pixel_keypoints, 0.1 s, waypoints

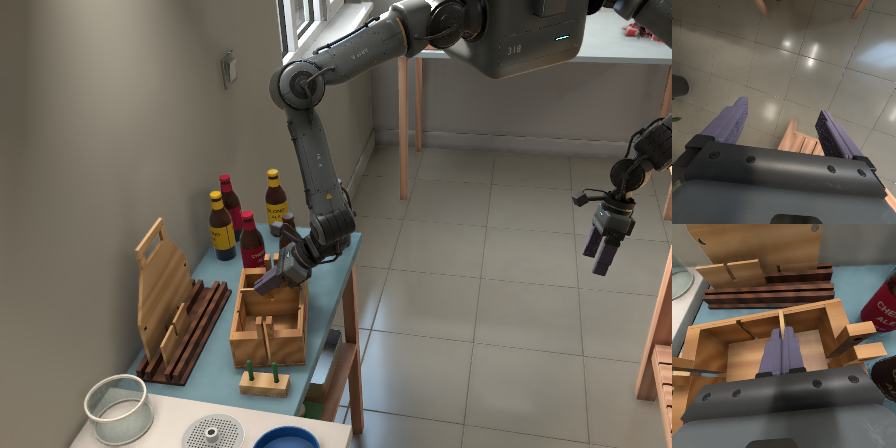R -169 144 1562, -75 56 37, 0 -55 83, 5. L 581 81 1530, -23 90 36, 13 -34 93, 94. Camera 1074, -6 -83 -56

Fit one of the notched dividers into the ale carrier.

R463553502425598503426591500 L776479500749538500762567500
